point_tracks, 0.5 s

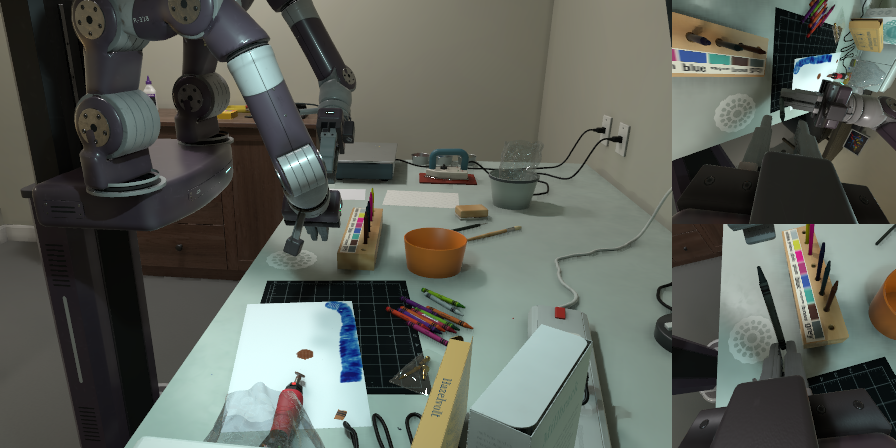R -30 14 1006, 10 42 90, 99 4 -13, 8. L -18 -102 1065, -9 90 -43, -10 -43 -90, 32. Base. Camera 442, -1 -94 -34
0: (309.6, 201.0, 0.898)
1: (311.4, 230.3, 1.008)
2: (326.2, 231.0, 1.005)
10: (331.9, 121.3, 1.116)
11: (324.5, 164.4, 1.042)
12: (327.5, 178.0, 1.088)
base: (0.000, 0.000, 0.000)

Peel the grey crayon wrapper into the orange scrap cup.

0: (309.6, 200.8, 0.898)
1: (312.0, 230.1, 1.008)
2: (325.7, 230.7, 1.005)
10: (331.2, 125.5, 1.112)
11: (324.0, 169.5, 1.039)
12: (326.8, 182.2, 1.082)
